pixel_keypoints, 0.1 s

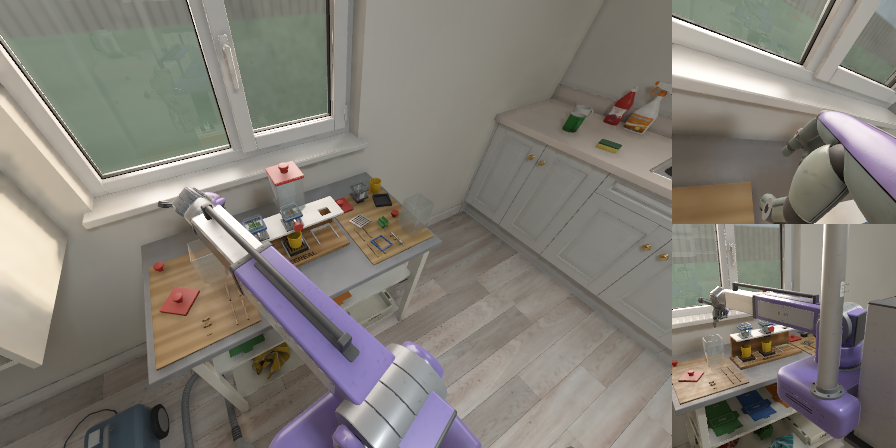R -439 -29 932, -24 58 77, 7 -79 61, 29, tips 15 15 122, 15 81 123, 7 36 86, -9 31 78, -18 32 70. Base. Camera 874, 0 -71 -71

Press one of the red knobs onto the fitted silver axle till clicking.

R352457502360500504361488496t500500500i500500500m500500500r500500499l501500500 B500500500
